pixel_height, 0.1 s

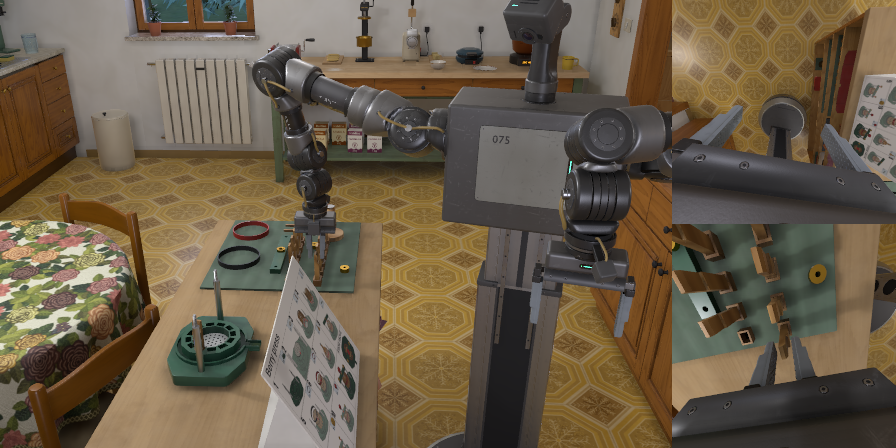R -69 827 1583, 0 100 0, 100 0 -7, 22. L 358 553 823, 0 100 0, -94 0 33, 110. Base. Camera 932, -1 42 91, 100 2 0

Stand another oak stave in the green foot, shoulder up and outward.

R315256094 L575320380
